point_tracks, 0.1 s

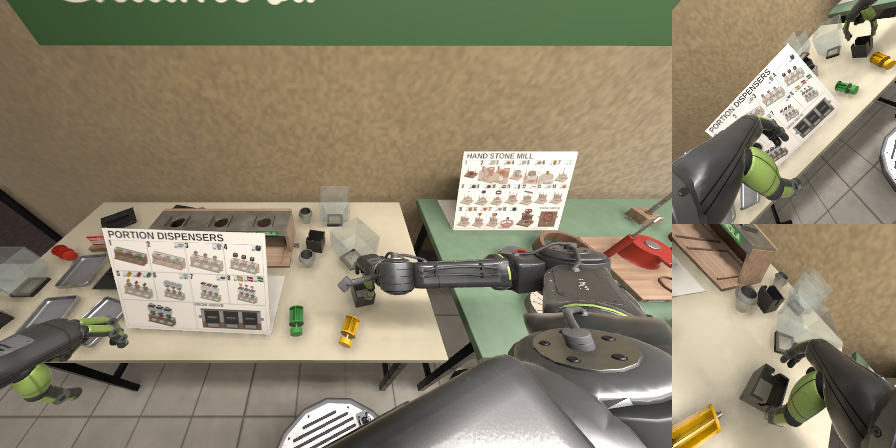R 84 173 659, 0 71 70, -23 -69 69, 70, tips 15 4 124, 24 89 125, 7 90 125, -10 40 66, -21 39 59. L -393 230 366, 0 71 71, -23 69 -69, 59, tips 15 -10 125, 24 -84 125, 6 -84 126, -10 -40 66, -22 -39 60. Base. Head -21 45. Camera 675, 0 -71 -70
0: (367.6, 257.2, 0.575)
1: (368.6, 295.7, 0.628)
2: (359.0, 269.0, 0.691)
3: (0.015, 0.004, 0.124)
4: (0.024, 0.089, 0.125)
5: (0.007, 0.090, 0.125)
6: (-0.010, 0.040, 0.066)
7: (-0.021, 0.039, 0.059)
10: (21.8, 338.8, 0.281)
11: (69.2, 393.2, 0.339)
12: (116.3, 338.7, 0.393)
13: (0.015, -0.010, 0.125)
14: (0.024, -0.084, 0.125)
15: (0.006, -0.084, 0.126)
16: (-0.010, -0.040, 0.066)
17: (-0.022, -0.039, 0.060)
base: (0.000, 0.000, 0.000)
head: (-0.375, 0.782)

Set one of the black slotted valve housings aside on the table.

0: (367.3, 262.1, 0.588)
1: (368.0, 299.4, 0.641)
2: (358.6, 272.8, 0.704)
3: (0.015, 0.003, 0.124)
4: (0.024, 0.089, 0.126)
7: (-0.021, 0.039, 0.060)
10: (21.9, 338.8, 0.281)
11: (69.4, 393.1, 0.339)
12: (116.3, 338.7, 0.393)
15: (0.006, -0.085, 0.126)
16: (-0.010, -0.040, 0.065)
17: (-0.021, -0.039, 0.059)
